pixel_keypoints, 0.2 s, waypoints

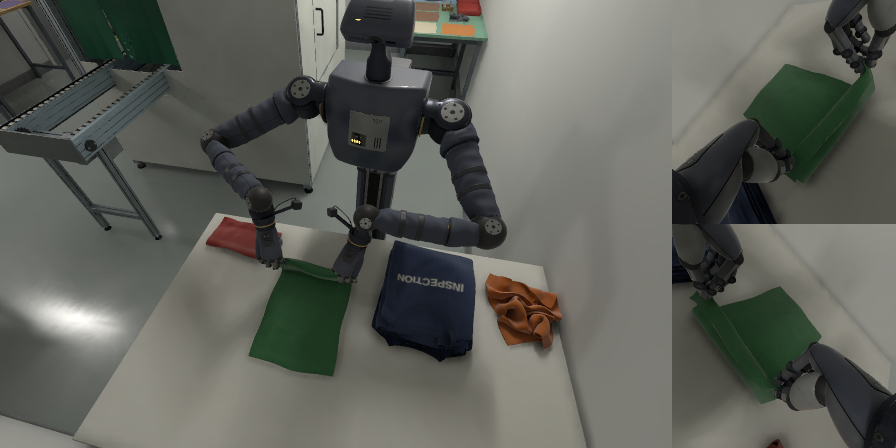R -176 114 1021, 6 49 87, 13 86 -49, 0, tips 15 39 125, 23 52 126, 4 52 126, -12 47 121, -28 49 109. L 24 152 993, 5 49 87, 54 -75 39, 0, tips 14 -43 125, 21 -48 125, 4 -54 127, -13 -47 122, -27 -49 109. Base. Camera 1767, -1 -66 -75

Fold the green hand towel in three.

R433536493443554495443562496t505537481i496478490m501490494r500500500 L504558493507574496504582496t505465482i497519491m501512494r500499500l500500500 B500500500
